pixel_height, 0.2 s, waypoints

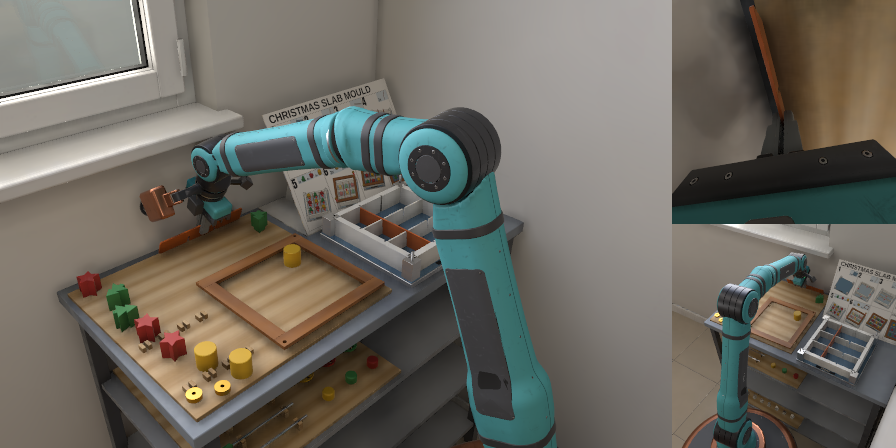R -307 716 1195, -29 91 29, 65 41 -64, 3. Camera 753, 0 51 86, 100 -1 0

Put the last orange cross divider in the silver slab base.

R203221053500500500497
